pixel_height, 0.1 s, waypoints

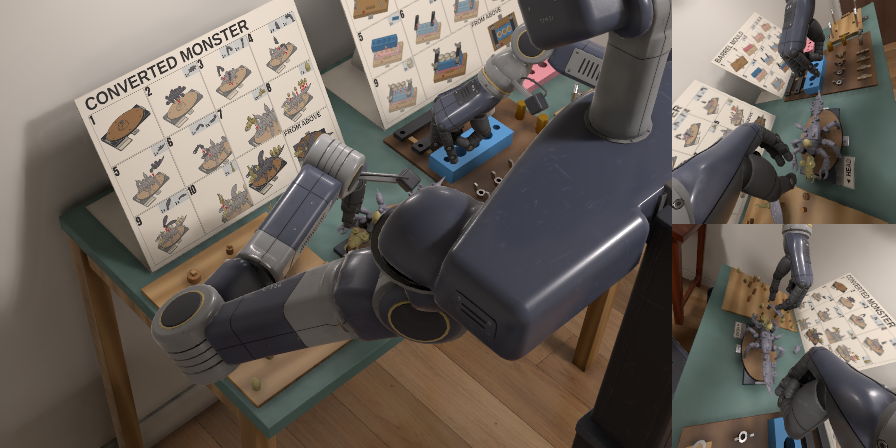R 208 1230 1295, 0 100 -1, -98 0 -20, 0, tips 21 44 80, 18 47 124, 6 43 74, -10 40 66, -22 39 59. L 37 1223 1160, -1 100 0, -14 0 -99, 16, tips 15 -31 125, 23 -62 125, 6 -63 125, -10 -41 66, -21 -39 59. Base. Camera 1345, 1 73 68, 100 -1 0

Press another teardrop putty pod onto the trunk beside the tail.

R453155115500500500500t500500500i500500500m500500501r500500500l501500500 L301249100499508499499t500499500i501500500m500500500r500500500l500500500 B500500500
